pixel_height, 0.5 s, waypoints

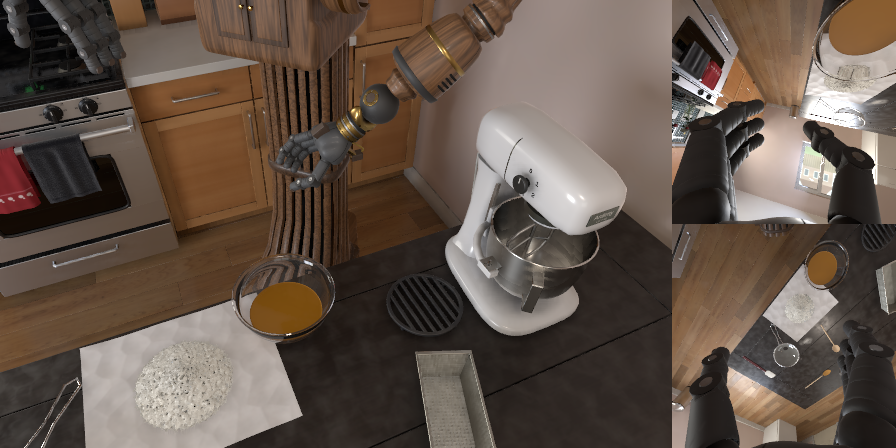R -375 289 648, 0 100 0, 93 0 -38, 126, tips 0 -75 145, 23 74 147, 0 74 147, -23 74 147. L -94 645 815, -75 65 -9, 27 18 -95, 45, tips 0 32 145, 23 -31 146, 0 -31 146, -23 -31 146. Camera 961, 0 70 72, 100 0 0

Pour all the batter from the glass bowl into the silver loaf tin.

R061044673500500500500 L298173287502465519501t500500500i500500500m500500500r500500500
